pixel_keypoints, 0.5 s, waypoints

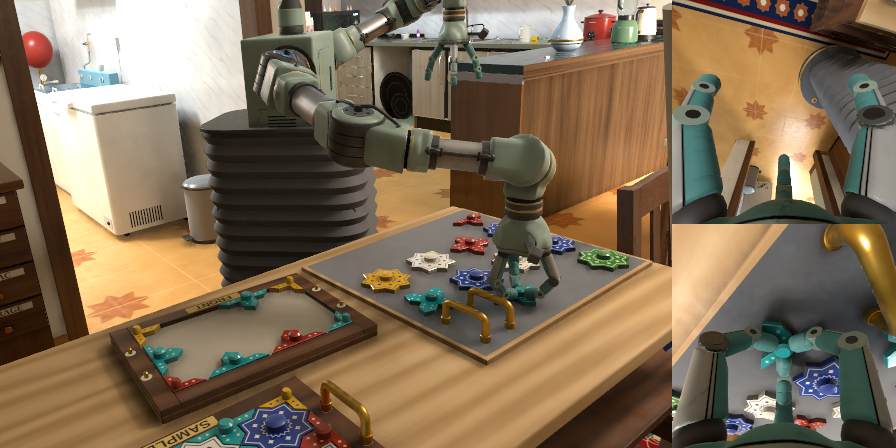R 316 124 1034, 6 94 34, -83 -14 54, 15, tips 0 -16 131, 13 7 131, -14 8 131. L 329 -413 1680, 5 94 34, -16 35 -92, 142, tips 0 82 147, 71 -41 147, -71 -41 147. Base. Camera 507, -6 -94 -34

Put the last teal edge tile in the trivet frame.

R669475484672577488660574481t500504498i493496496m507496496 L616213499 B500500500
